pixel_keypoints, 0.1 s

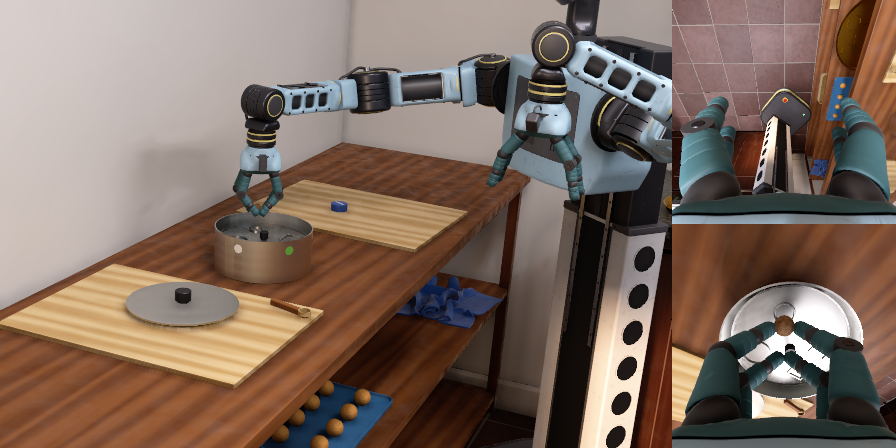R -160 -33 2171, -7 95 31, 98 1 19, 16, tips 19 -16 130, 19 17 131, -19 7 129, -19 -7 128. L 319 -66 1680, -6 95 31, -91 -18 37, 112, tips 19 66 131, 19 -66 131, -19 -66 131, -19 66 131. Base. Camera 1536, 6 -95 -30

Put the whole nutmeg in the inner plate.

R424398501417481502428481501t500506498i502492498m500499500r500501500 L706327500658427500738447500 B500500500
